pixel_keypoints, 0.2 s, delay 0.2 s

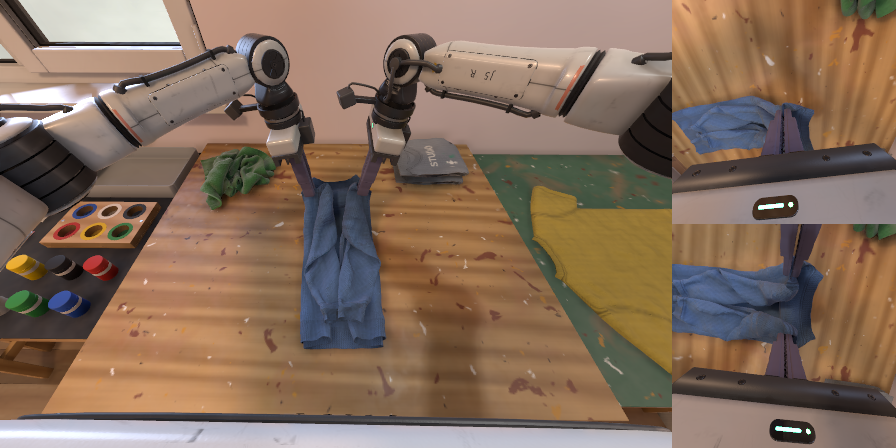R 62 -81 555, -18 62 76, 2 -78 63, 2. L -61 -79 553, 18 62 76, 1 -78 63, 3. Base. Camera 1305, 0 -63 -77

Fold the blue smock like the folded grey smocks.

R551362364530446390530439384 L451365362471440383470448388 B500500500
